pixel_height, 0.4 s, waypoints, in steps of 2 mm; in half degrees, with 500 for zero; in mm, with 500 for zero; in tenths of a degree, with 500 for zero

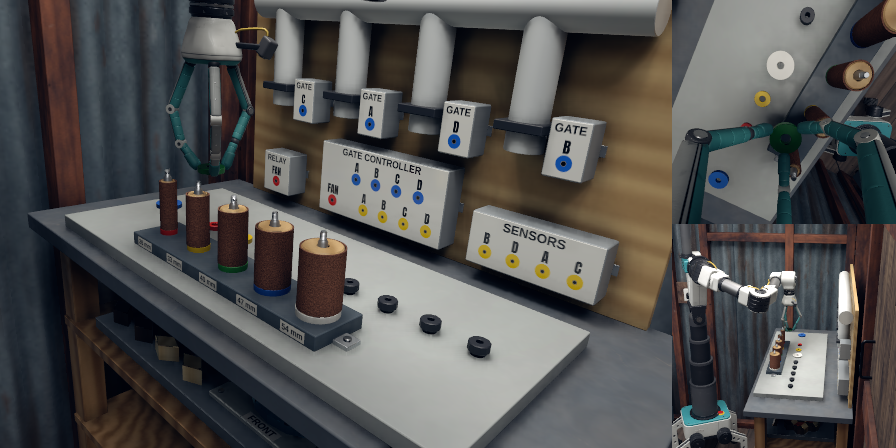R -169 186 779, 0 100 1, -69 1 -73, 35, tips 0 -22 199, 22 12 199, -22 13 199. Base. Camera 1196, 2 32 95, 100 -7 0

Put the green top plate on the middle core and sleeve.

R231169512499501501485t500505498i492496498m508495498 B500500500
